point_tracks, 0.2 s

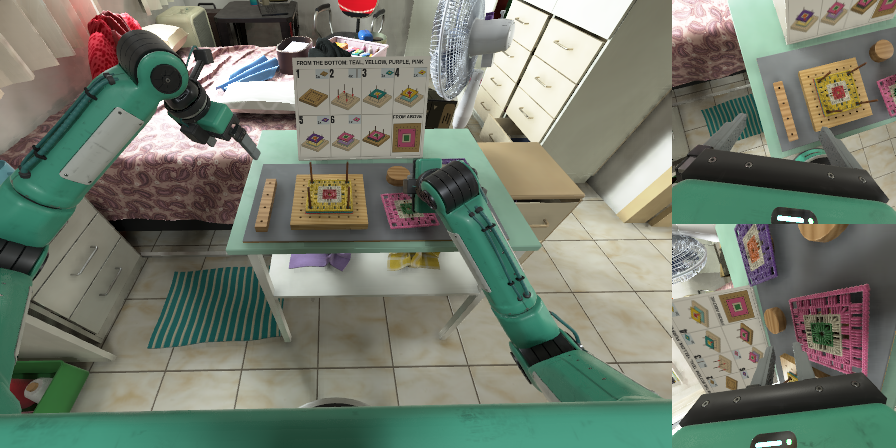R 189 -96 675, -3 -16 99, 2 99 16, 27. L -224 -167 588, 18 29 94, 91 31 -27, 108. Base. Camera 558, 0 -65 -76
0: (429.3, 185.2, 0.556)
1: (411.5, 174.5, 0.671)
2: (411.1, 193.6, 0.678)
10: (194.0, 107.2, 0.476)
11: (255.7, 152.8, 0.571)
12: (208.0, 139.0, 0.606)
base: (0.000, 0.000, 0.000)

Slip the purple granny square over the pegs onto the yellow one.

0: (450.4, 178.6, 0.570)
1: (429.3, 169.5, 0.686)
2: (428.8, 190.2, 0.693)
10: (194.3, 107.2, 0.476)
11: (255.9, 152.8, 0.571)
12: (208.2, 139.0, 0.606)
